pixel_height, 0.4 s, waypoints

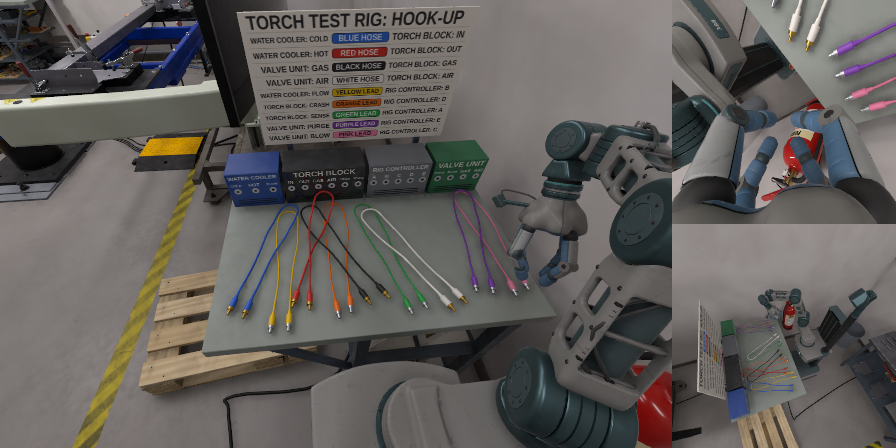R 413 505 312, -8 85 -51, 98 15 10, 34, tips 0 -26 158, 26 0 158, 0 26 157, -26 0 157. Base. Head -6 49. Camera 688, 0 75 66, 100 0 0

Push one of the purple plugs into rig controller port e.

R515269153488541474501t500500500i501500500m500500500r500500500 B500500500 E500500
